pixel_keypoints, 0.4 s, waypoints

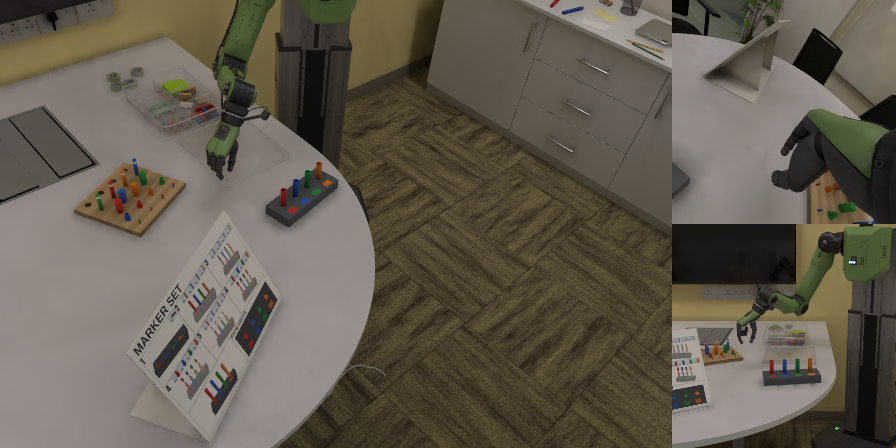R -310 -147 1678, -9 72 69, -47 58 -67, 15, tips 15 26 124, 15 68 125, 6 43 74, -10 40 66. Base. Camera 1247, 8 -71 -70

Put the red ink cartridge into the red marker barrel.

R350365496357414494349419500t500500500i500500500m500501501r500500500
